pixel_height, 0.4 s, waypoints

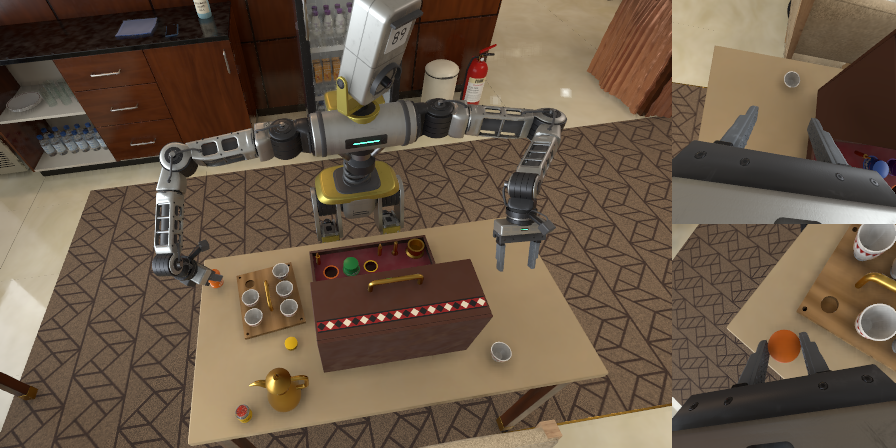R -439 1026 658, 24 89 40, 86 0 -51, 42. L 420 846 549, 4 87 -49, -100 0 -7, 70. Base. Camera 1105, -4 77 64, 100 5 0

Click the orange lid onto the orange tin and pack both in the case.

R256261135501487500490 L515264259 B500500500
